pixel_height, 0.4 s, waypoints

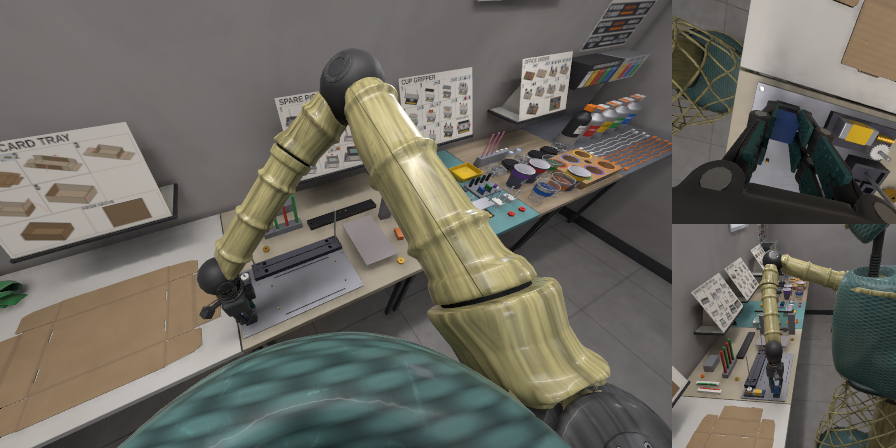R -274 696 256, -2 100 0, -41 0 91, 25. Base. Head -11 48. Camera 759, 0 74 67, 100 0 0

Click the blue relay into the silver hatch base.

R246312057500500499489 B500500500
